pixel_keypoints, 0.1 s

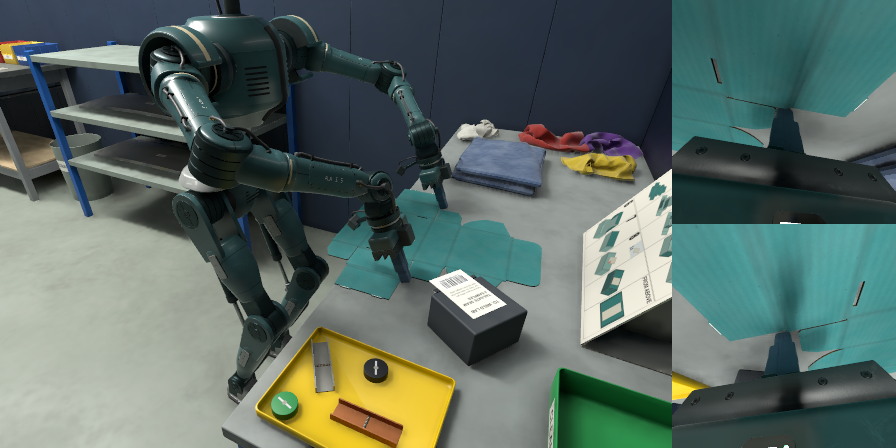R 147 111 848, 36 88 31, 44 -45 78, 0. L 306 -56 1135, 36 87 34, 42 -47 78, 0. Base. Camera 1341, 0 -86 -50

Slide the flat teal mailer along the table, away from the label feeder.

R542503506558580507561572507 L587412505598467506597471506 B500500500
